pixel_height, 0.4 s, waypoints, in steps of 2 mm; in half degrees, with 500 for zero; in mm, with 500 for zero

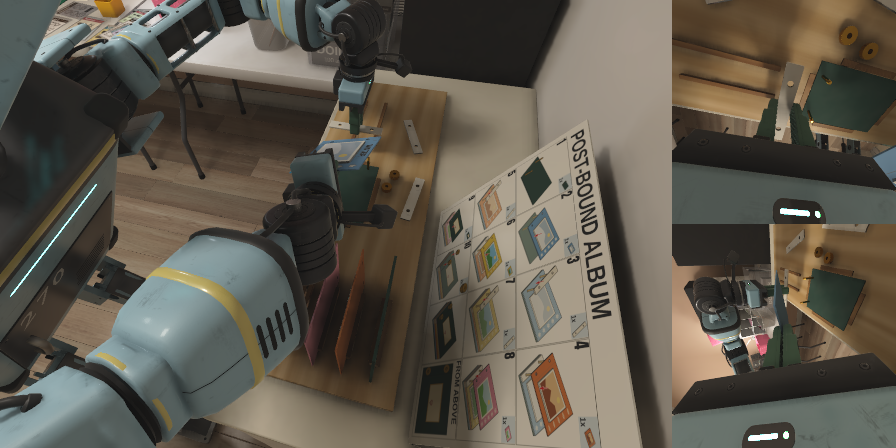R -22 417 398, 13 43 89, 14 89 -44, 1. L 25 531 638, -1 100 0, -26 0 -97, 19. Camera 1436, -3 81 58, 100 4 0

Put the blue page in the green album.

R339169489502507528499 L355123453500500500481
